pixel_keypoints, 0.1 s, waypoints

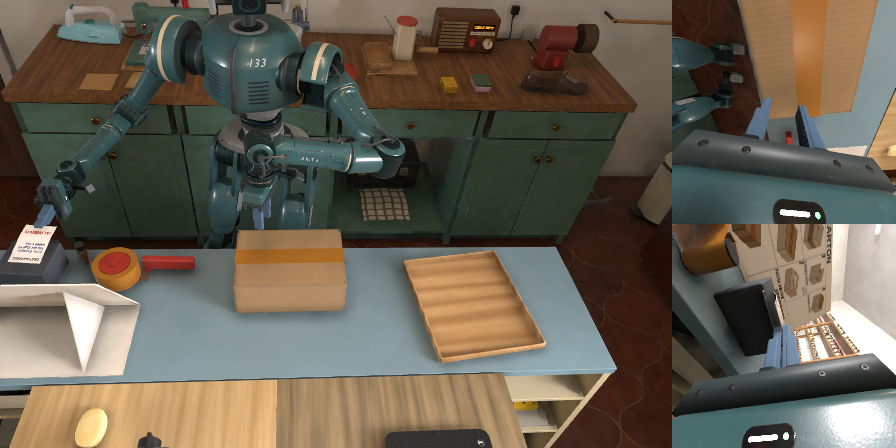R -756 3 1324, -2 70 -71, 7 -71 -70, 0. L -177 -13 1250, -6 72 69, -26 66 -71, 35. Base. Camera 1056, 6 -72 -69

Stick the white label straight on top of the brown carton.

R227443496209491493207485497 L424434500422503500430481500 B500500500
